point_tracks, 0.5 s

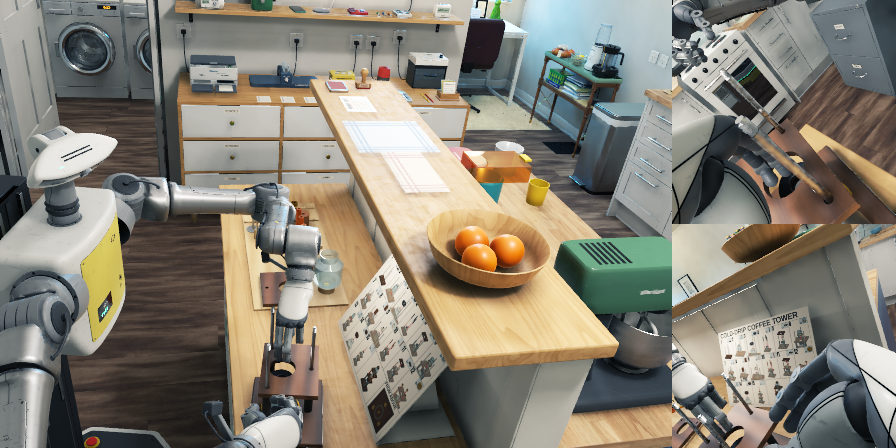R -122 317 1021, -31 -1 95, 95 -9 31, 19, tips 16 33 134, 25 69 135, 6 68 135, -11 69 131. L -112 271 1338, -6 87 50, 9 -49 87, 70, tips 12 -8 134, 26 -95 136, 7 -94 135, -11 -43 68. Base. Camera 1888, 8 -86 -50
0: (280.1, 430.5, 0.907)
1: (253.2, 408.7, 1.015)
2: (275.5, 404.4, 1.027)
3: (0.016, 0.033, 0.134)
4: (0.025, 0.069, 0.135)
5: (0.006, 0.068, 0.135)
6: (-0.011, 0.069, 0.131)
10: (286.6, 300.1, 1.279)
11: (288.7, 329.7, 1.378)
12: (282.3, 356.3, 1.299)
13: (0.012, -0.008, 0.134)
14: (0.026, -0.095, 0.136)
15: (0.007, -0.094, 0.135)
16: (-0.011, -0.043, 0.068)
base: (0.000, 0.000, 0.000)

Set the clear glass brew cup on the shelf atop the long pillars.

0: (280.0, 430.2, 0.907)
1: (253.1, 408.5, 1.015)
2: (275.4, 404.3, 1.028)
4: (0.025, 0.068, 0.136)
10: (299.3, 268.0, 1.346)
11: (300.5, 298.0, 1.446)
12: (294.9, 322.2, 1.365)
13: (0.011, -0.005, 0.134)
15: (0.007, -0.095, 0.135)
16: (-0.011, -0.043, 0.071)
